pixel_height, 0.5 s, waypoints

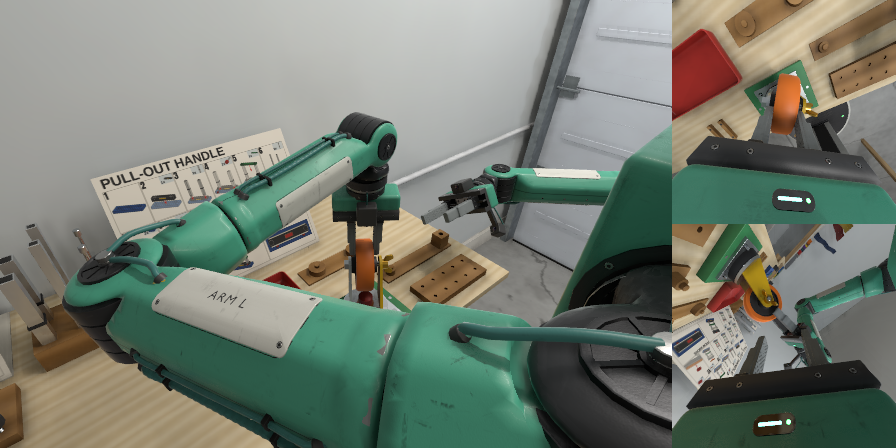R 197 424 618, -79 0 -62, 52 -53 -67, 50. L 44 430 533, 1 100 0, 100 -1 0, 32. Base. Camera 598, -1 58 82, 100 2 0

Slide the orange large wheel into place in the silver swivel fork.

R437216175500500500500 L369247168500545499468 B500499500
